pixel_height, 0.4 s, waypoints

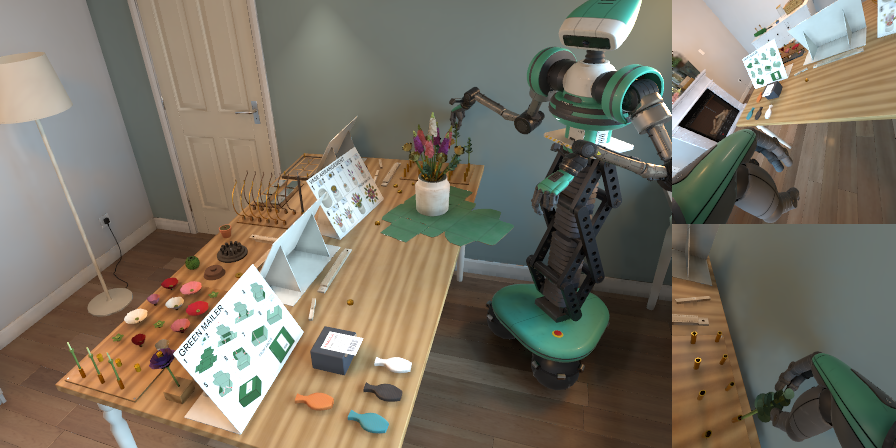R 570 923 2549, 0 100 -1, -33 1 94, 19, tips 15 30 124, 24 66 125, 6 63 125, -10 42 56, -22 41 51. L 618 827 1429, 0 100 0, 95 0 32, 28, tips 15 -25 124, 24 -68 126, 6 -69 125, -10 -40 66, -21 -39 60. Base. Camera 1152, -4 50 87, 100 9 0

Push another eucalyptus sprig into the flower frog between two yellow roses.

R437126268476475487485t502518495i498492498m500490496r500499500l501499501 L544208325500500500500t500500500i500500500m500500500r500499500l500500500
